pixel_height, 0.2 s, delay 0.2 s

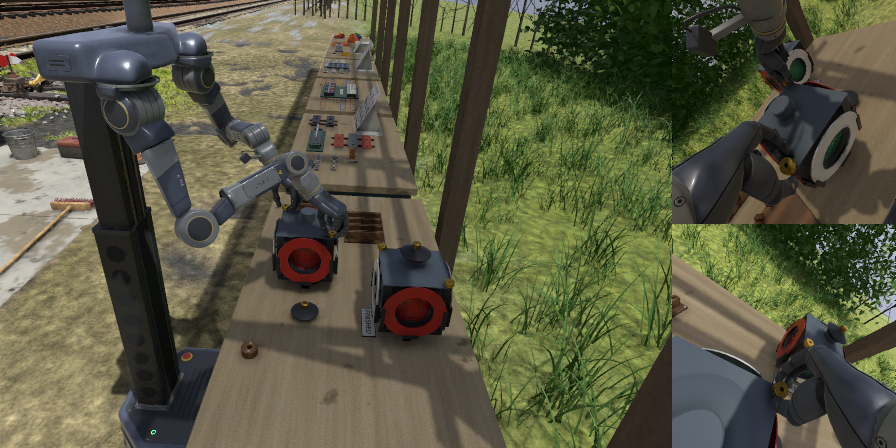R 18 628 1083, 0 100 1, 99 0 -13, 17, tips 14 31 124, 24 63 125, 6 62 125, -10 42 56, -22 42 51. L -135 627 1244, 0 100 -1, -91 0 42, 31, tips 15 -24 124, 24 -70 125, 6 -70 125, -10 -40 66, -22 -39 60. Base. Camera 841, 2 48 87, 100 -5 0

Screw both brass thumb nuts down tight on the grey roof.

R331231212499595500485t505520493i498488496m500490496r500500500l500500500 L284204213501474500499t499500499i500499500m500499500r500500500l500500500 B500500500
